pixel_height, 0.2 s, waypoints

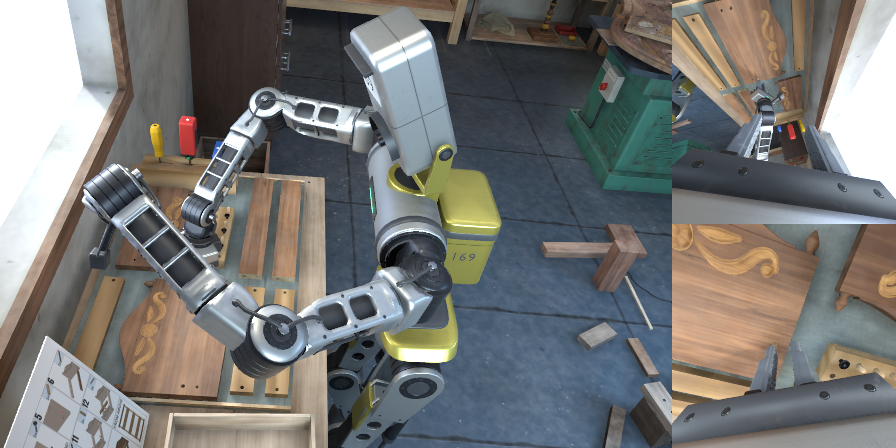R -210 1106 1004, 0 100 -1, -50 0 87, 20. L -268 707 745, -13 81 57, -89 -35 30, 60. Base. Camera 1166, 7 67 74, 99 -11 0

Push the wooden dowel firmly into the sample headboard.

R201279042500500501501 L131223458501500500500 B501500500
